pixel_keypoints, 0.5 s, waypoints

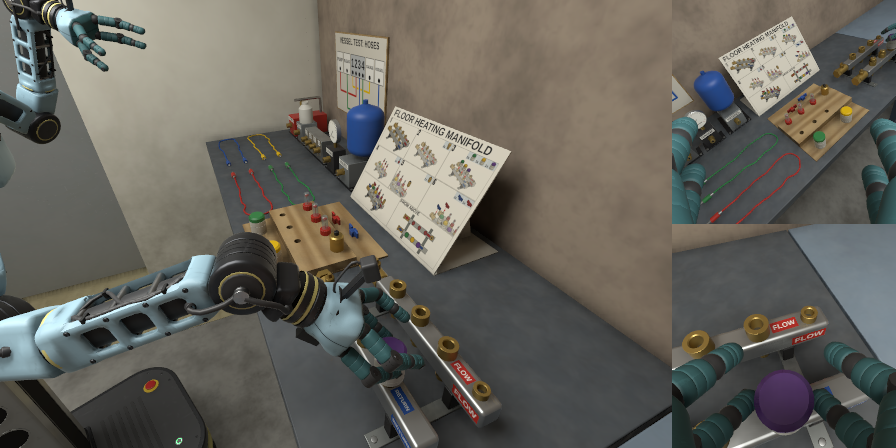R 80 156 444, 80 48 37, 6 54 -84, 53, tips 19 -35 131, 19 35 131, -19 26 130, -19 -26 130. L -498 -409 794, 90 42 9, -27 71 -65, 112, tips 19 66 131, 19 -66 131, -19 -66 131, -19 66 131. Base. Camera 514, -4 -84 -54

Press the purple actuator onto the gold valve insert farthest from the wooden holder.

R466562511535588522548653516i500500500m500504500r500495500 L236199501266253501304221500 B500500500
